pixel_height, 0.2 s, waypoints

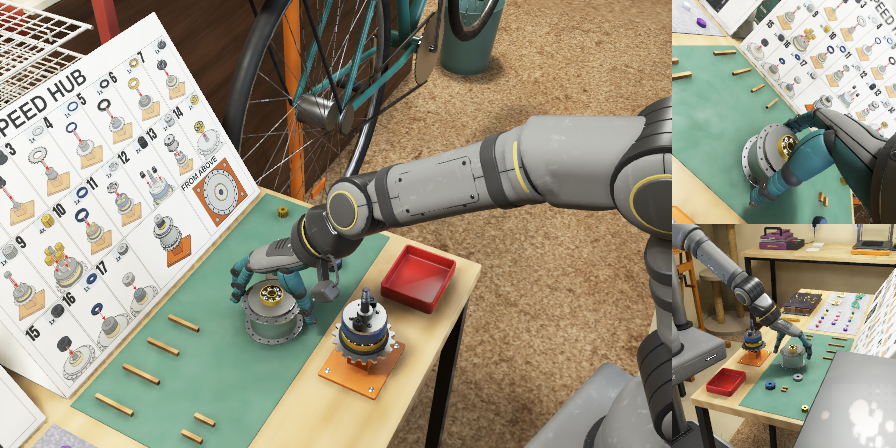R -73 683 592, -2 100 -4, -92 0 40, 81, tips 12 -11 103, 20 89 104, 5 90 105. Camera 722, 0 68 74, 100 -1 0

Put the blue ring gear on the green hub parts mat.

R273299047i500500500m500500500
